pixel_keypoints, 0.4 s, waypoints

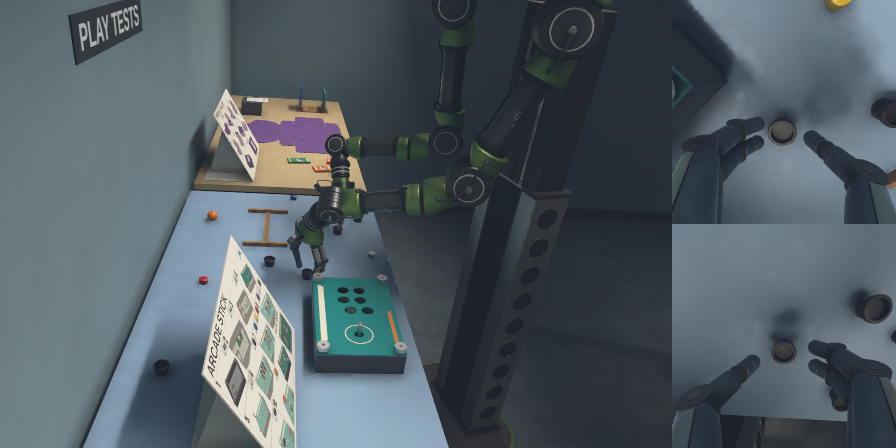R 4 -15 1700, -9 89 46, -24 -46 85, 52, tips 0 -35 145, 12 34 147, -12 34 147. L -82 124 1459, -8 88 46, -75 -36 56, 42, tips 0 30 145, 12 -29 146, -12 -29 147. Base. Camera 820, 8 -88 -46

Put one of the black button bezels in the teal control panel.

R503442500503498503498485498t500500500i500499500m500500500 L473511502464561499476572504t500493500i500506500m500508500 B500500500
